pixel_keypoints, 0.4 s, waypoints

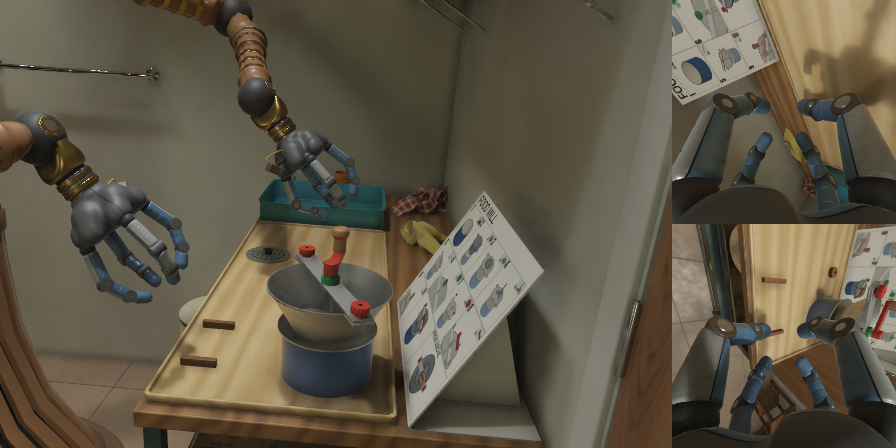R -289 87 943, 57 77 30, 60 -14 -79, 60, tips 0 -39 179, 39 0 179, 0 40 179, -40 0 179. L 2 -49 1257, 60 78 15, -77 62 -15, 60, tips 0 39 179, 40 0 179, 0 -40 179, -39 1 179. Base. Camera 1337, 6 -95 -31

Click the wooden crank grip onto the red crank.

done
